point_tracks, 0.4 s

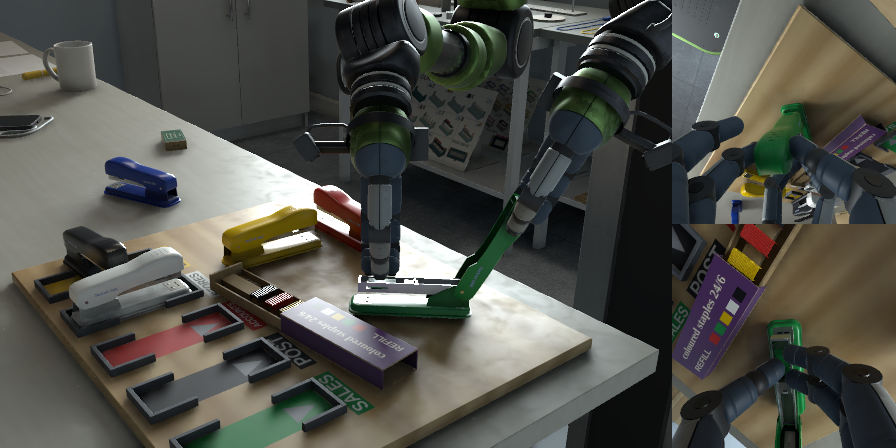R 44 37 777, 1 98 20, 7 -20 98, 0, tips 0 -8 145, 12 8 146, -12 8 146. L 176 -6 738, -38 79 48, -42 32 -85, 26, tips 0 12 143, 12 -41 147, -12 -23 149. Camera 1160, -1 -92 -40
0: (379.5, 139.8, 0.753)
1: (379.1, 263.2, 0.767)
2: (379.3, 258.2, 0.787)
3: (0.000, -0.008, 0.145)
4: (0.012, 0.008, 0.146)
5: (-0.012, 0.008, 0.146)
10: (588.9, 107.2, 0.680)
11: (515.2, 224.4, 0.719)
12: (526.1, 209.2, 0.758)
13: (0.000, 0.012, 0.143)
14: (0.012, -0.041, 0.147)
15: (-0.012, -0.023, 0.149)

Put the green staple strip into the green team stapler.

0: (380.3, 136.3, 0.751)
1: (379.7, 260.8, 0.762)
2: (380.1, 254.4, 0.788)
3: (0.000, -0.012, 0.145)
4: (0.012, 0.010, 0.146)
5: (-0.012, 0.010, 0.146)
10: (589.0, 107.3, 0.681)
11: (517.2, 222.1, 0.725)
12: (524.6, 211.8, 0.752)
13: (0.000, -0.004, 0.136)
15: (-0.012, -0.001, 0.142)
